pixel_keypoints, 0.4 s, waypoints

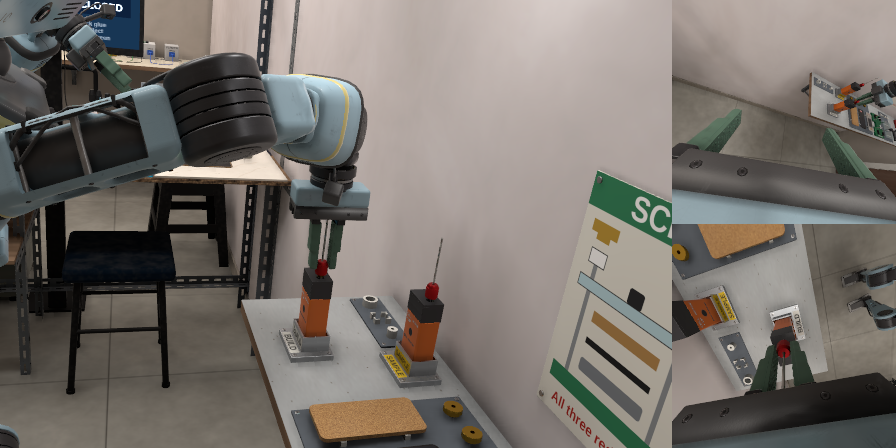R -21 55 996, -11 94 32, -96 -3 -27, 18. L -423 -278 1298, 67 71 20, 27 1 -96, 110. Base. Camera 552, 12 -93 -34

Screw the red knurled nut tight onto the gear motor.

R494441500500552502470552498 L246224500 B500500500
